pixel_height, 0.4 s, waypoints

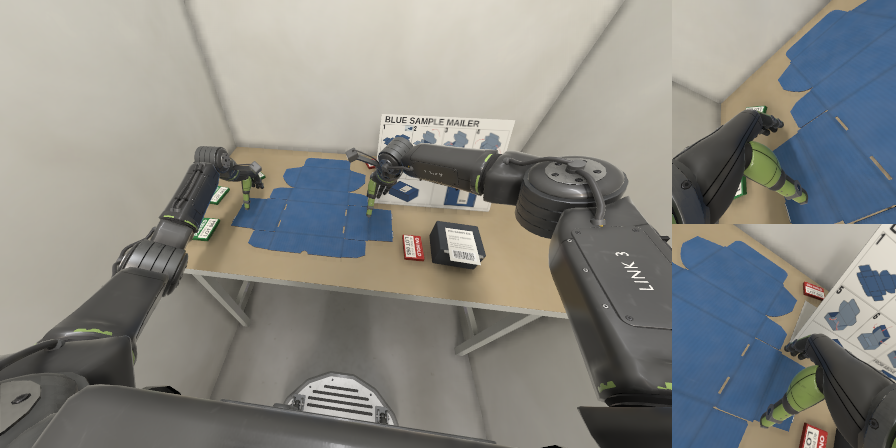R 108 493 517, -16 97 -19, 16 22 96, 96, tips 15 -12 123, 21 106 124, 4 106 125, -13 107 122, -28 104 102. L -287 526 590, 0 100 -6, -14 -6 -99, 96, tips 15 12 123, 21 -106 124, 4 -106 125, -13 -107 122, -28 -104 102. Base. Head 7 49. Camera 584, 0 75 66, 100 0 0

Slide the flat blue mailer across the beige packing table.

R377205056514492483500t500500500i500500500r500500500l500500500 L254194053500500500500 B500500500 E501500
